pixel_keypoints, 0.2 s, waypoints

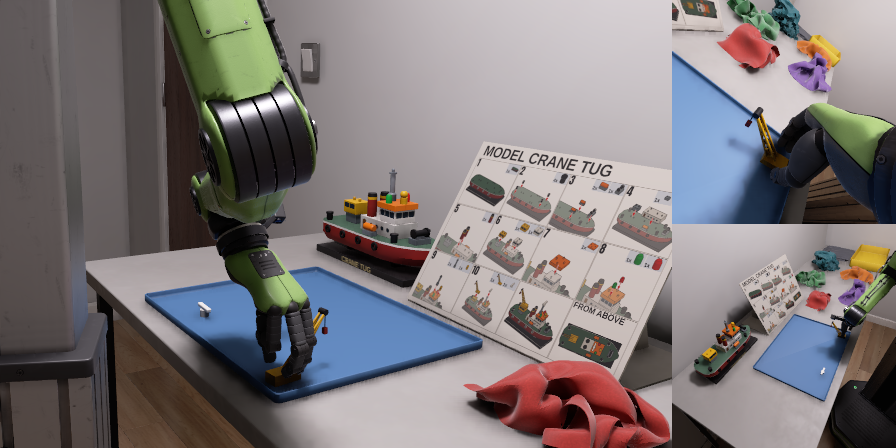R -67 167 917, -2 97 23, 64 18 -74, 32, tips 15 23 125, 23 70 125, 6 71 125, -10 40 66. Base. Camera 397, 2 -98 -22

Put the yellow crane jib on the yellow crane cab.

R446576503434705500457724503t500500500i500500500m500500500r500500500
